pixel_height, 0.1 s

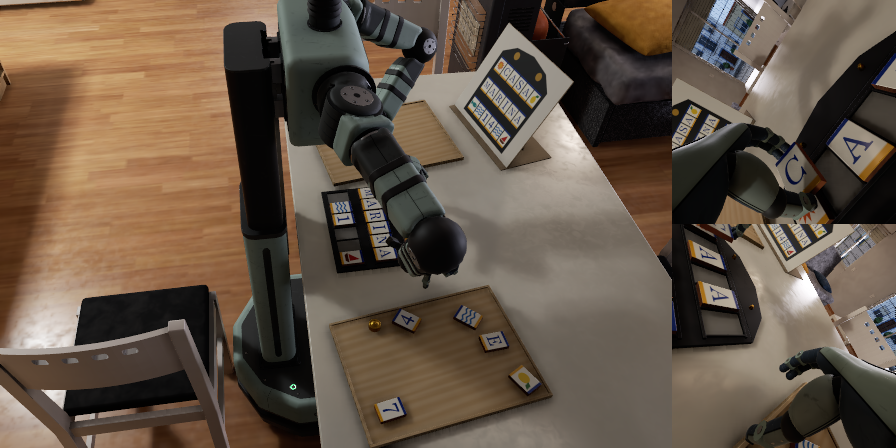R 243 1114 882, -1 100 0, 78 0 62, 67, tips 13 0 105, 20 79 105, 5 79 105, -8 34 55. L 198 1119 1192, 5 99 9, -99 6 -13, 51, tips 13 -7 105, 20 -71 105, 5 -71 105, -8 -36 47. Base. Camera 1170, 0 73 69, 100 0 0

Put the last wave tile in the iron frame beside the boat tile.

R446283056499541500500t500500500i500499500m500500500r500500500 L404191045501499499486t501484499i499508499m500507499r500500500 B500500500
